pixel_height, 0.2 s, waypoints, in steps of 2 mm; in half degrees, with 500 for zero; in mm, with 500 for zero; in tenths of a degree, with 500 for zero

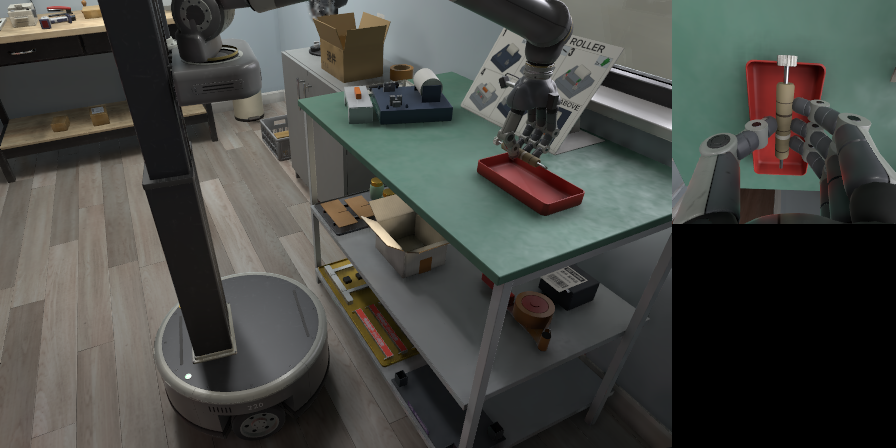R 432 506 1030, 0 100 0, 91 0 41, 15, tips 0 -21 175, 30 18 177, 0 18 178, -30 18 178. Base. Camera 1478, -2 57 82, 100 3 0

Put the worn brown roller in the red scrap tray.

R525155480500498499485t500521490i500490497m500489496r500489496
